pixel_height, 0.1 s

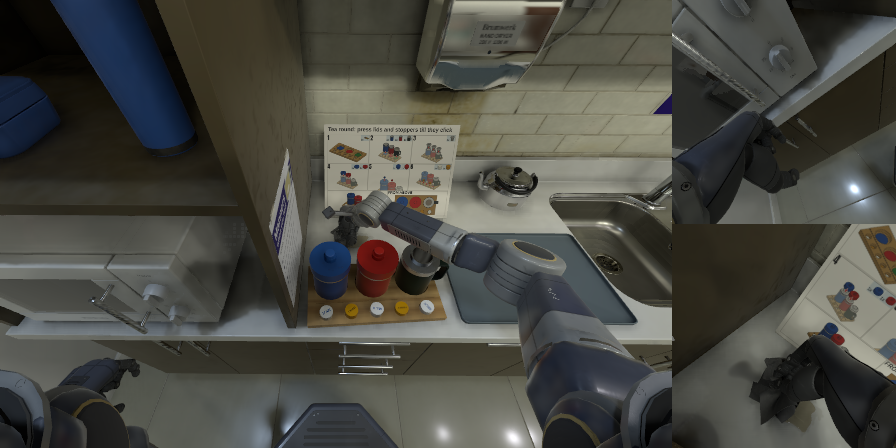R 23 630 513, -17 98 -7, -17 4 99, 0, tips 15 39 125, 22 50 126, 4 49 126, -13 47 122, -28 49 109. L -431 619 89, 1 100 0, 0 0 -100, 29, tips 15 -16 124, 15 -77 125, 6 -43 74, -10 -40 66, -22 -39 59. Base. Head 0 49. Camera 652, 0 75 66, 100 0 0

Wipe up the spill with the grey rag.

R349233017499500500500t507545472i495472485m501485492r500500500 L126388033500500500500t500500500i500500500m500500500r500500500l501499500 B500500500
